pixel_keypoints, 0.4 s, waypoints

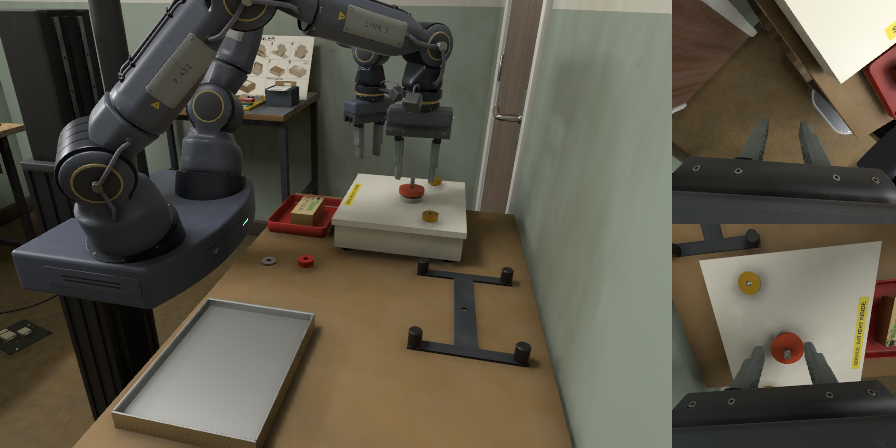R 146 -93 864, -1 91 42, -97 -11 21, 49. L 75 -170 1095, -1 91 42, -85 21 -48, 38. Base. Camera 1254, 1 -90 -43

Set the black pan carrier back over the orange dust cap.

R597327417608435423572429423 L533313499 B500500500
